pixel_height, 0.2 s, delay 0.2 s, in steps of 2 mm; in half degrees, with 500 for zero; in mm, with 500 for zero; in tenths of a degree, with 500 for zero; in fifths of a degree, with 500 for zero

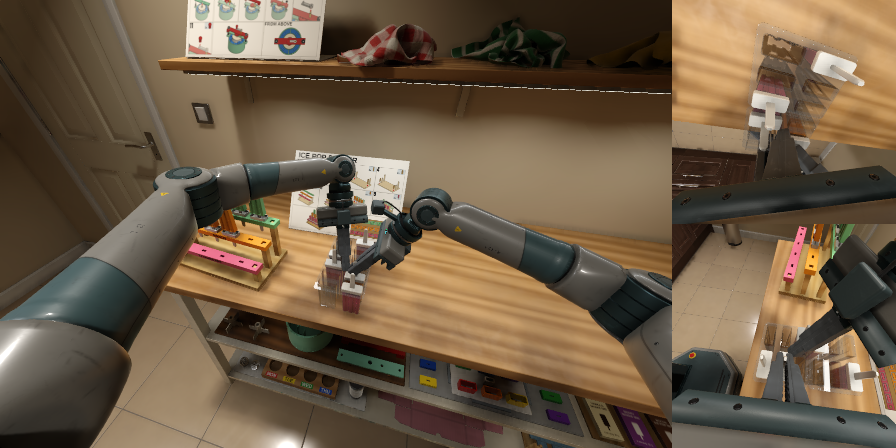R 48 497 461, -55 83 15, 26 0 96, 5. L 26 516 490, 8 89 -44, 99 -2 15, 0. Base. Head 14 37. Camera 1490, 0 60 80, 100 0 0

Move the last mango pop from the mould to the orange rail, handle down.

R354262508501500501495 L343271475503499502500 B500500500 E500501
